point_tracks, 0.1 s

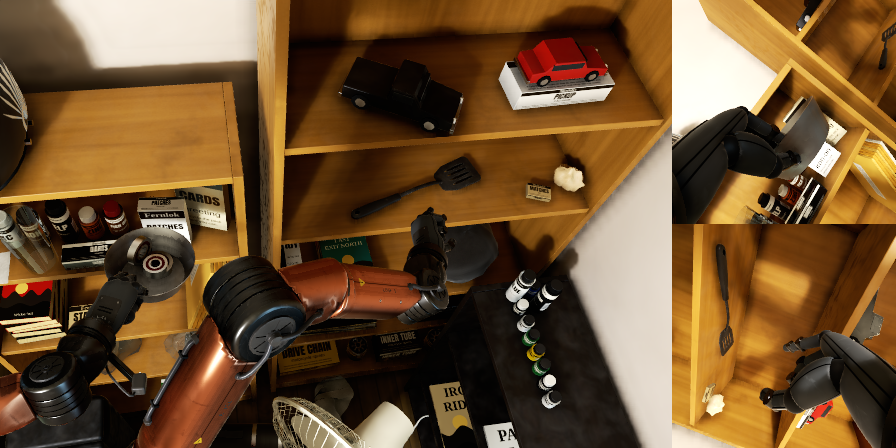R 196 14 1078, 67 -6 74, -42 -85 31, 27, tips 12 18 104, 18 88 104, 6 26 70, -9 36 47. L -311 116 947, 2 3 100, -26 97 -3, 0, tips 12 -33 104, 17 -43 106, 2 -41 105, -10 -46 101. Camera 2214, 10 -52 -85
0: (405.0, 236.0, 0.989)
1: (449.7, 242.0, 1.071)
2: (437.3, 219.8, 1.085)
3: (0.012, 0.018, 0.104)
4: (0.018, 0.088, 0.104)
5: (0.006, 0.026, 0.070)
6: (-0.009, 0.036, 0.047)
10: (109.2, 303.5, 0.828)
11: (137.4, 301.8, 0.947)
12: (140.7, 289.6, 0.948)
13: (0.012, -0.033, 0.104)
14: (0.017, -0.043, 0.106)
15: (0.002, -0.041, 0.105)
16: (-0.010, -0.046, 0.101)

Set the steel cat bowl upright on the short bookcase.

0: (407.5, 230.0, 0.971)
1: (452.7, 236.4, 1.053)
2: (440.1, 214.1, 1.067)
4: (0.018, 0.089, 0.104)
5: (0.006, 0.026, 0.071)
6: (-0.009, 0.036, 0.048)
10: (105.4, 298.1, 0.809)
11: (134.7, 296.5, 0.929)
12: (138.1, 284.0, 0.929)
13: (0.015, -0.067, 0.084)
14: (0.016, -0.022, 0.095)
15: (0.005, -0.032, 0.099)
16: (-0.010, -0.043, 0.100)
